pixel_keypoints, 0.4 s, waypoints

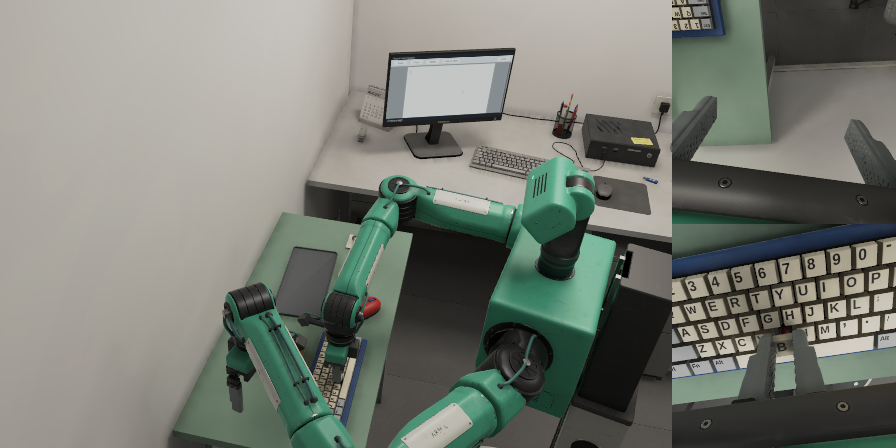R 5 360 1631, -4 81 59, 22 -57 80, 16. L -160 313 1325, -4 80 59, -43 52 -74, 110. Base. Camera 1317, 4 -80 -59

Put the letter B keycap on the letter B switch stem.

R503673505499730508502721501 L416672500 B500500500
